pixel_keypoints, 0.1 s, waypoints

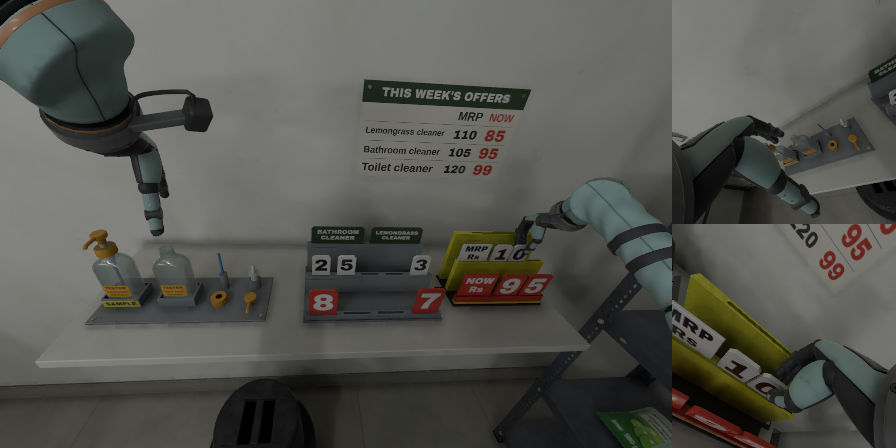R 462 56 647, -6 85 52, 10 -51 85, 16, tips 13 25 104, 18 56 105, 4 52 105. L -223 -21 330, -6 85 52, 46 49 -74, 81, tips 13 10 103, 18 -89 104, 3 -90 105. Base. Camera 507, 6 -85 -53

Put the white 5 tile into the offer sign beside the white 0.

R711459488690531494685521485t500500500i500497500m500500500 L288319498321504499324450499 B499500500
